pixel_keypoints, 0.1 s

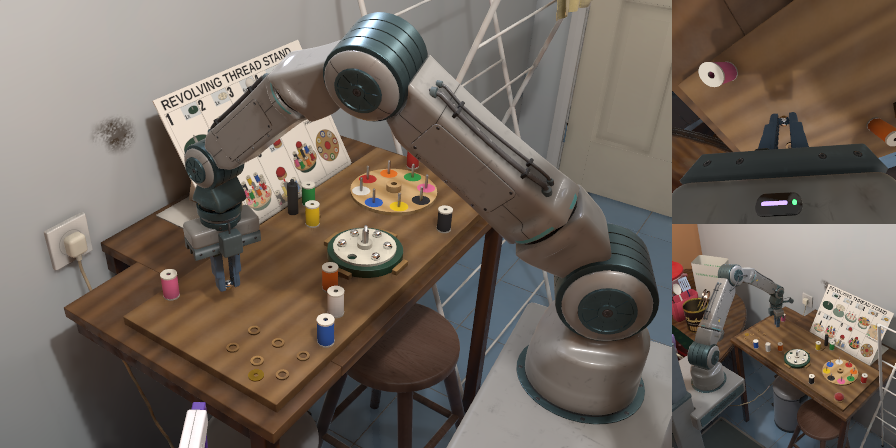R -179 93 1205, 1 84 55, 87 -28 41, 14. Camera 1580, 0 -84 -54

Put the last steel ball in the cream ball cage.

R416473515415567517426562511
